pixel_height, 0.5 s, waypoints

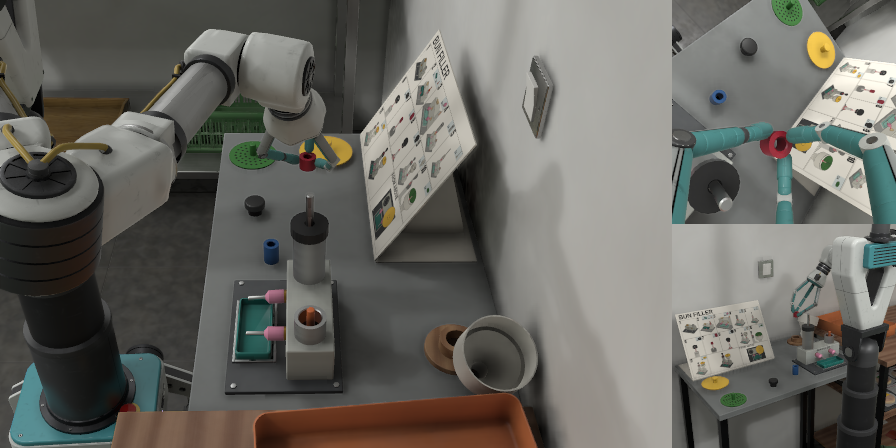R -22 676 972, 11 81 58, 92 -30 25, 19, tips 0 -19 199, 8 5 197, -17 10 200. Camera 897, 2 64 77, 100 -3 0

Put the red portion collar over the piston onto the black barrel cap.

R311168242500500500485t500506499i499500500m507491497
